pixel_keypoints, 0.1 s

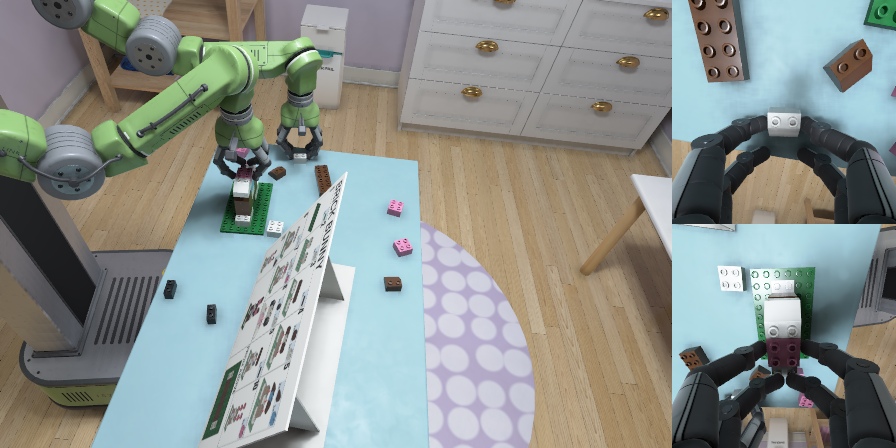R -195 -120 981, -6 56 82, -100 -7 -2, 32, tips 19 -24 146, 18 24 146, -18 9 142, -18 -7 142. L -94 -190 1170, -7 65 75, -99 2 -11, 29, tips 19 22 147, 18 -23 147, -18 -22 147, -18 23 147. Base. Camera 1498, 7 -66 -75

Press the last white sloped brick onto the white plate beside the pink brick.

R401340478423406480392402480t500493500i500507500m500517504r500482504 L463331500456389501468389499t500480490i500530486m500529486r500471486 B500500500
